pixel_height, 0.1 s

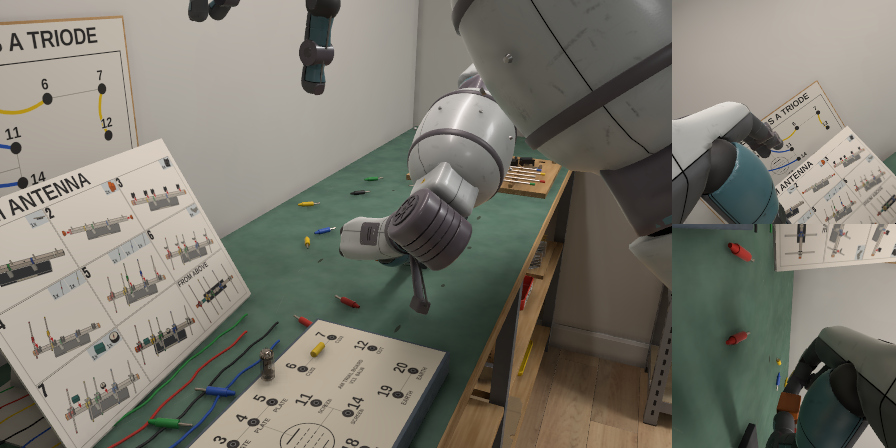R 83 421 940, 33 50 80, -92 -1 39, 7, tips 27 38 132, 26 76 135, 9 55 78. L -72 46 605, -34 91 25, 73 42 -54, 119, tips 21 14 152, 30 -130 154, 6 -130 154. Base. Camera 498, 0 37 93, 100 0 0

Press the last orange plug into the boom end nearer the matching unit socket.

R384251076500500500493t501517493i503482491m500500500 L261036452500500500500t500500500 B500500500
